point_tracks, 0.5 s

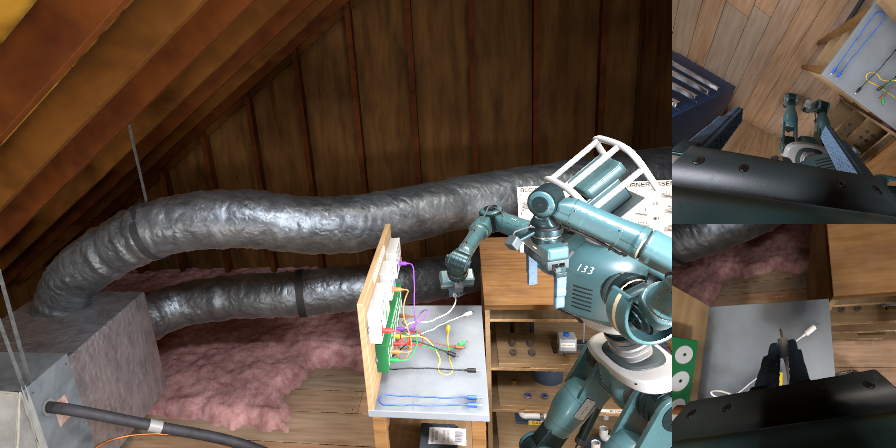R 418 241 1997, 9 59 81, 99 -9 -5, 13. L 461 146 1248, 11 94 32, -14 -31 94, 110. Base. Camera 1038, -11 -94 -32
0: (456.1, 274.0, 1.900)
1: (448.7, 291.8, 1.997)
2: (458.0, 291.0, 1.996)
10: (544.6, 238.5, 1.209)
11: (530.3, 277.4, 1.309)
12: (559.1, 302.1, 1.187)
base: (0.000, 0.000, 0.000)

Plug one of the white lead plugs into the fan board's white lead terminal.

0: (452.2, 273.0, 1.846)
1: (440.0, 292.9, 1.936)
2: (445.1, 291.5, 1.942)
10: (544.6, 238.5, 1.209)
11: (530.2, 277.4, 1.309)
12: (559.1, 302.1, 1.187)
